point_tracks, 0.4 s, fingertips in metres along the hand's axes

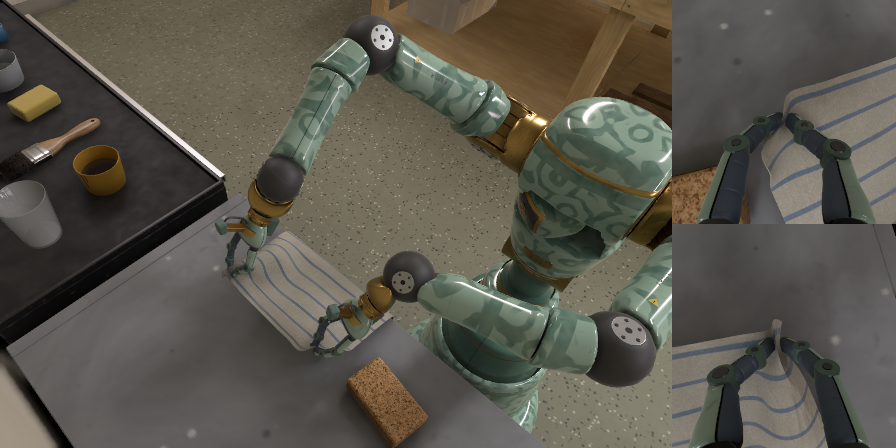R -164 68 779, -49 77 41, -60 -64 47, 0, tips 0 -11 97, 0 0 97. L -26 175 701, -70 62 37, -35 -74 57, 0, tips 0 5 97, 0 -4 98. Camera 1651, 4 -62 -78
0: (263.7, 206.7, 0.729)
1: (234.1, 270.4, 0.774)
2: (227.7, 261.7, 0.783)
3 thumb: (0.000, -0.011, 0.097)
4 index: (0.000, 0.000, 0.097)
10: (378.3, 298.3, 0.658)
11: (314.6, 339.5, 0.707)
12: (319.3, 351.9, 0.696)
13 thumb: (0.000, 0.005, 0.097)
14 index: (0.000, -0.004, 0.098)

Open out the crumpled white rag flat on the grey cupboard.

0: (232.0, 248.5, 0.732)
1: (203.4, 309.8, 0.775)
2: (197.4, 300.7, 0.785)
3 thumb: (0.000, 0.001, 0.092)
4 index: (0.000, -0.015, 0.088)
10: (345.2, 346.2, 0.661)
11: (281.6, 383.4, 0.707)
12: (285.7, 396.5, 0.696)
13 thumb: (0.000, -0.007, 0.091)
14 index: (0.000, 0.013, 0.089)
